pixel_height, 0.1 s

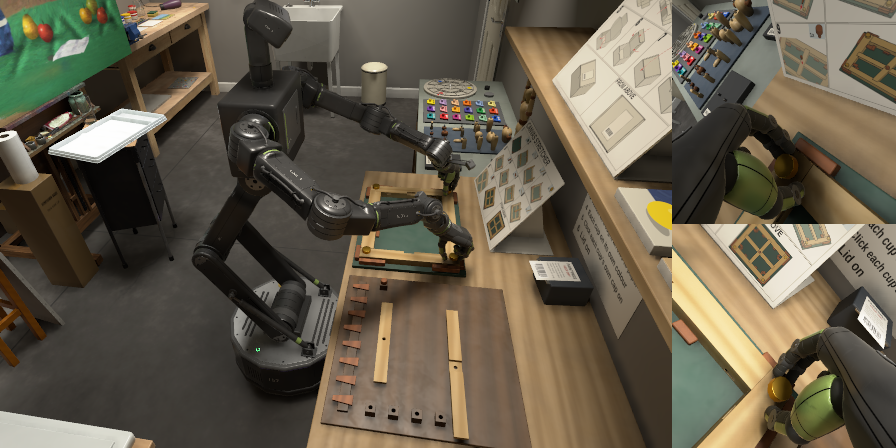R 321 874 962, 0 100 0, 99 0 17, 30, tips 14 25 124, 24 70 125, 6 70 125, -10 41 63, -22 39 56. L 381 872 1312, 0 100 -1, -56 -1 -83, 31, tips 15 -24 124, 24 -69 125, 7 -72 126, -10 -40 63, -21 -39 57. Base. Camera 926, -2 61 79, 100 3 0

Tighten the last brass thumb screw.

R452255052501477500501t500500500i501500500m500500500r500500501l501500501 L447189054501476500498t500500500m499504499r500500501l501500499 B500500500
